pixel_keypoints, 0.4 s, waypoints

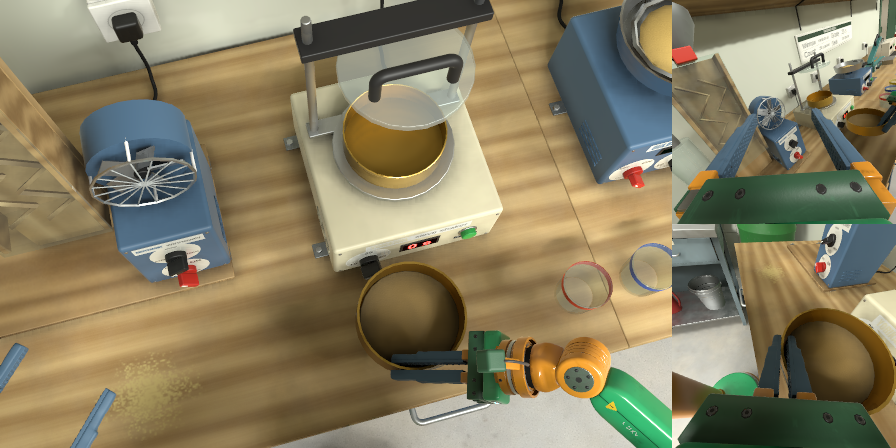R 85 185 902, -83 11 54, 9 -94 34, 8. L -256 145 651, 42 -83 36, 88 48 7, 80. Camera 989, -1 -33 -94

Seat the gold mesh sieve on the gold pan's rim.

R664687443570702449570678446 L150890500
